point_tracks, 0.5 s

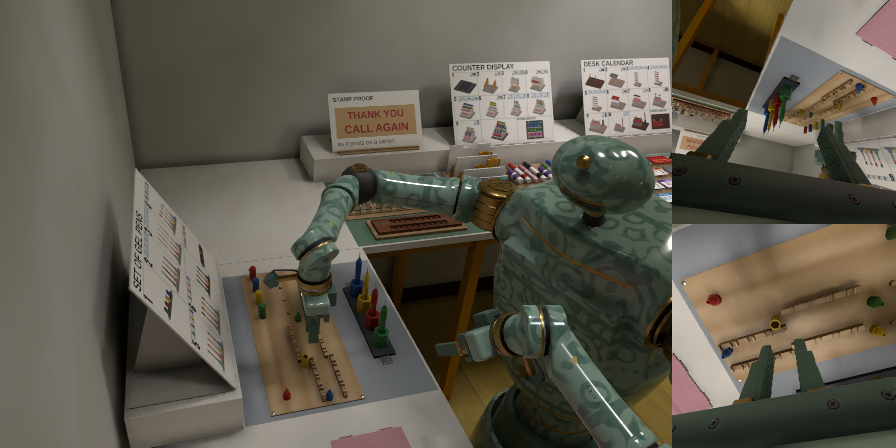R -50 227 1172, -5 85 53, -20 -53 82, 24. L 229 214 1015, -37 26 89, -87 22 -43, 80. Base. Camera 901, 5 -85 -53
0: (312.7, 286.0, 1.108)
1: (312.9, 338.3, 1.153)
2: (309.4, 323.8, 1.190)
10: (503.4, 335.3, 0.908)
11: (439.1, 349.3, 0.994)
12: (481.8, 332.2, 1.037)
base: (0.000, 0.000, 0.000)

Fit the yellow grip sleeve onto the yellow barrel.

0: (304.6, 299.6, 1.111)
1: (305.6, 351.4, 1.156)
2: (300.8, 336.8, 1.192)
10: (503.5, 335.4, 0.908)
11: (439.2, 349.2, 0.994)
12: (482.0, 332.2, 1.037)
